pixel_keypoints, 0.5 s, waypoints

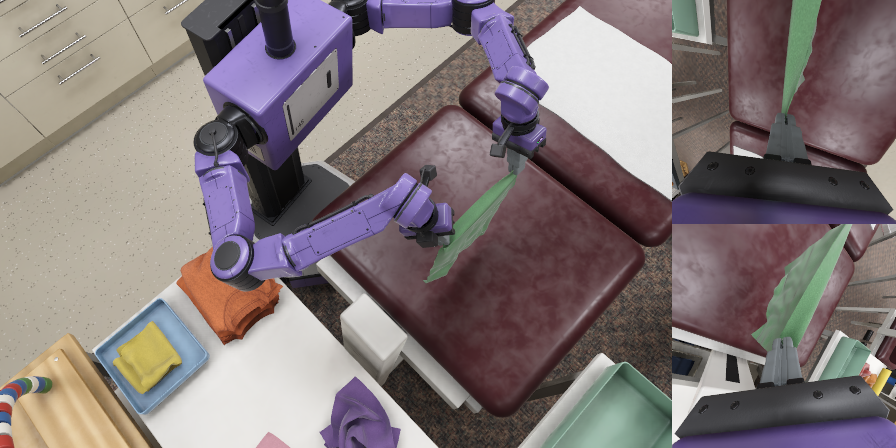R 219 27 1030, 48 32 82, 88 -12 -46, 2. L 393 -126 1089, 24 58 78, -64 -51 58, 2. Base. Camera 2024, -4 -40 -92

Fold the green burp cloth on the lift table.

R556448522569477523577476527 L652317520644373522651378527 B500500500
